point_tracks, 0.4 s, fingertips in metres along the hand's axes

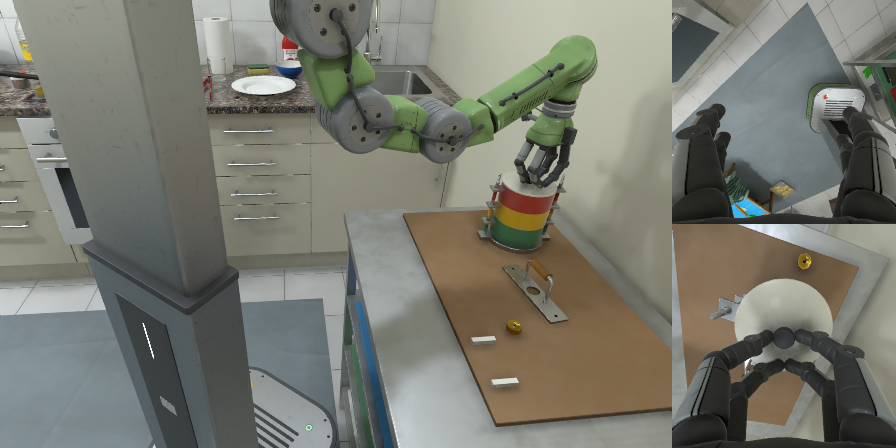R 445 -98 974, -1 83 56, 92 -21 34, 22, tips 18 -18 146, 18 19 147, -18 7 142, -18 -7 142. L -462 -338 1261, -3 83 56, 83 33 -44, 126, tips 18 74 147, 18 -74 147, -18 -74 147, -18 74 147. Base. Camera 629, 3 -83 -56
0: (551.7, 126.8, 0.907)
1: (528.8, 180.2, 0.967)
2: (543.2, 176.8, 0.981)
3 thumb: (0.018, -0.018, 0.146)
4 index: (0.018, 0.019, 0.147)
5 middle: (-0.018, 0.007, 0.142)
6 ring: (-0.018, -0.007, 0.142)
10: (166.0, 61.6, 1.195)
11: (191.2, 110.4, 1.229)
12: (157.0, 99.7, 1.294)
13 thumb: (0.018, 0.074, 0.147)
14 index: (0.018, -0.074, 0.147)
15 middle: (-0.018, -0.074, 0.147)
16 ring: (-0.018, 0.074, 0.147)
base: (0.000, 0.000, 0.000)

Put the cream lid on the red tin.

0: (554.8, 119.6, 0.895)
1: (528.8, 174.7, 0.952)
2: (548.6, 170.2, 0.971)
3 thumb: (0.018, -0.026, 0.146)
4 index: (0.018, 0.027, 0.147)
5 middle: (-0.018, 0.022, 0.145)
6 ring: (-0.018, -0.022, 0.145)
10: (166.0, 61.6, 1.195)
11: (191.3, 110.3, 1.229)
12: (157.0, 99.7, 1.294)
